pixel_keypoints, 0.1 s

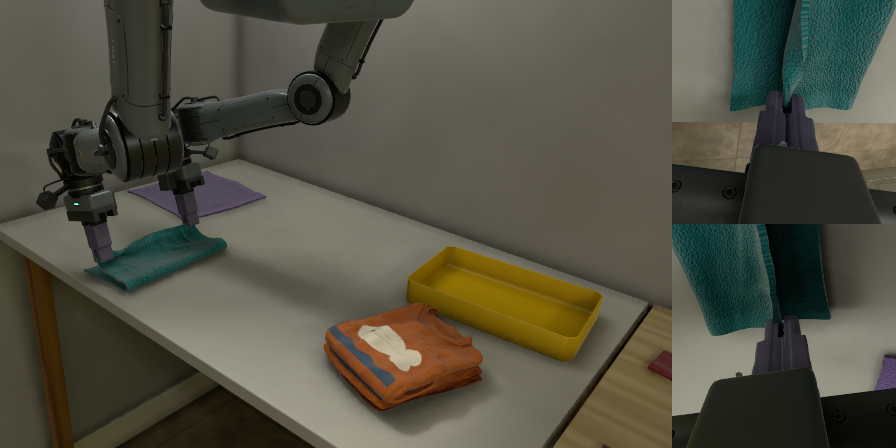R -318 -9 1374, 18 95 24, -78 -1 62, 3. L -446 59 1203, 17 96 24, 78 2 -62, 5. Base. Camera 612, 6 -91 -40

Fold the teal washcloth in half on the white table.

R338419510354498509349498506 L249459510270549506261549509 B500500500
